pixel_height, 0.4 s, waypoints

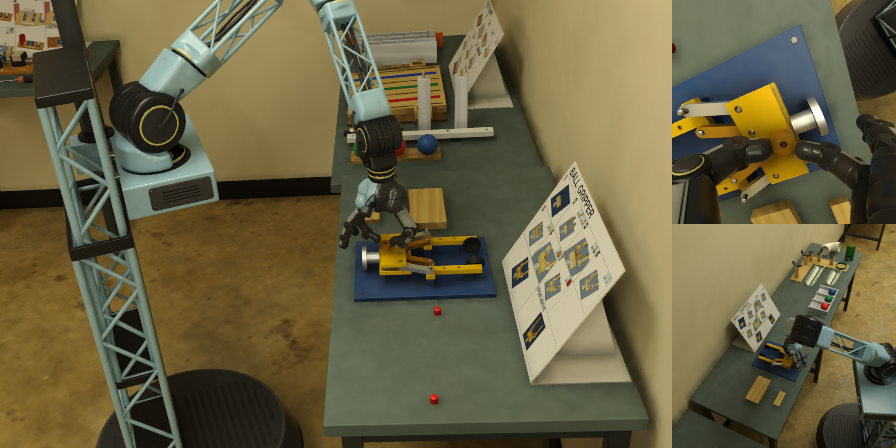R 40 1034 1602, 1 100 0, -88 1 48, 23, tips 0 -25 157, 30 95 176, 0 22 159, -30 96 176. Camera 1113, -4 52 85, 100 7 0

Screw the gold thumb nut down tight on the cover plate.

R384242077500499500513t500495500i500512494m500508501r500512494
